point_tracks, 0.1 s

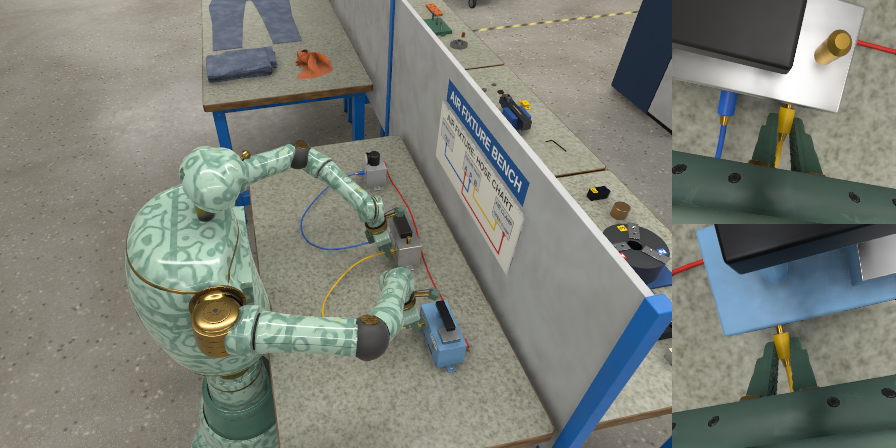R 227 290 1467, 33 65 69, 19 67 -72, 15. L 171 90 1682, 32 65 69, 19 67 -72, 14. Base. Camera 1281, -3 -73 -69
0: (403.7, 300.6, 1.384)
1: (411.5, 318.1, 1.479)
2: (415.1, 327.8, 1.454)
10: (376.9, 226.7, 1.599)
11: (387.6, 253.7, 1.669)
12: (384.9, 246.4, 1.694)
base: (0.000, 0.000, 0.000)

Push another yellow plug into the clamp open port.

0: (405.7, 300.3, 1.385)
1: (414.3, 319.6, 1.475)
2: (416.5, 325.3, 1.461)
10: (378.6, 226.6, 1.600)
11: (388.8, 252.0, 1.675)
12: (387.2, 247.7, 1.690)
